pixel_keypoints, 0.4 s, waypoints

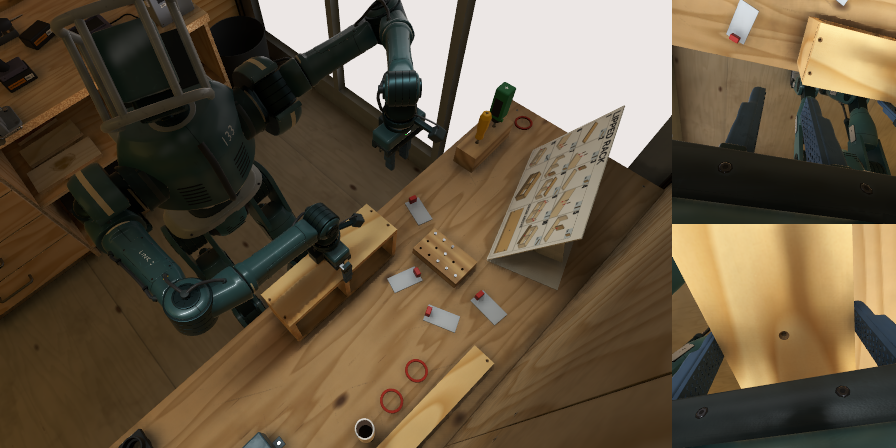R -13 93 1097, 9 48 88, 68 61 -40, 110. L 137 -147 991, 8 49 87, -74 61 -28, 34. Base. Camera 1147, -8 -48 -87

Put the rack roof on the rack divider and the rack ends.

R489523500476529501513582499 L562346500 B500500500
